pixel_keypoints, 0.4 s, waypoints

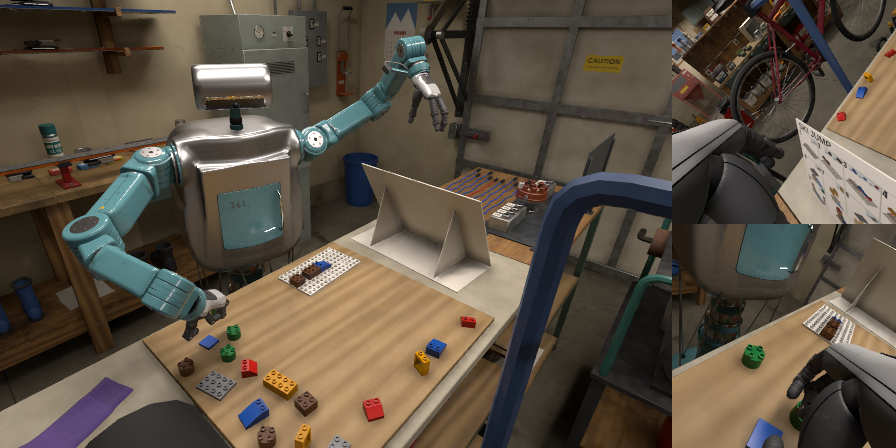R -291 231 872, -22 80 55, 53 -38 76, 27, tips 16 18 107, 16 76 108, 7 44 74. L 261 -297 1149, 0 89 45, -52 -38 76, 96, tips 15 12 123, 21 -106 124, 4 -106 125. Base. Camera 657, 1 -89 -45

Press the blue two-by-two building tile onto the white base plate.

R373601505364665507377650501t500500500i500500500m500500500 L591284500574343500601354500 B500500500
